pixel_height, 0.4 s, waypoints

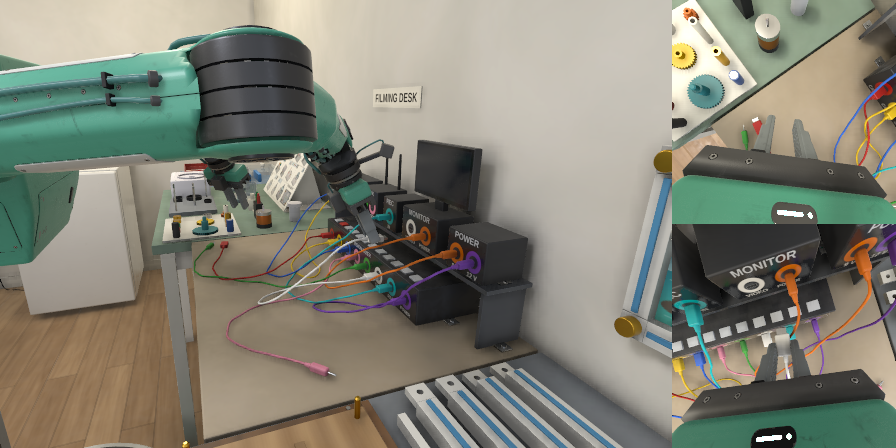R 71 249 742, 41 91 11, 24 0 -97, 20. L -270 270 1072, 19 90 39, 90 -1 -43, 27. Camera 400, 0 29 96, 100 -1 0

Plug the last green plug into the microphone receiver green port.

R390224157500487499480 L212225068500471501500
